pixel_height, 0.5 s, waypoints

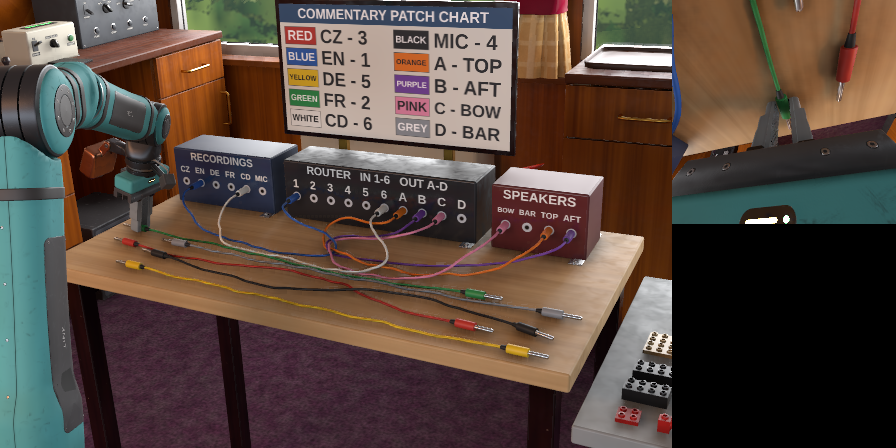R -434 630 1667, -19 97 12, -52 0 -85, 16. Camera 648, -2 36 93, 100 5 0

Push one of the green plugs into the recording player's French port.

R140223017500499500484
